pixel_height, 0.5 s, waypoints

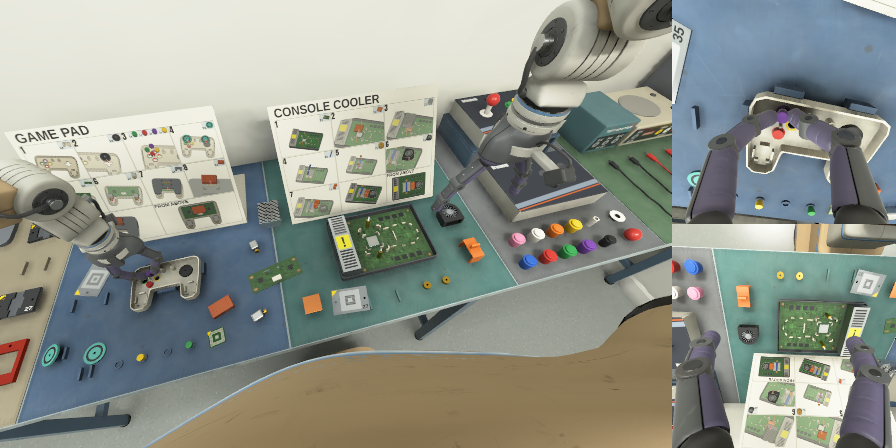R 243 358 292, 0 100 0, -97 0 -25, 126, tips 0 -74 146, 0 74 147. L -449 601 257, 0 100 0, 87 0 49, 9, tips 0 11 146, 0 -14 146. Base. Camera 628, 0 84 55, 100 0 0

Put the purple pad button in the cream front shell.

R477195270 L147271027500500500508t500504500i500496500 B500500500
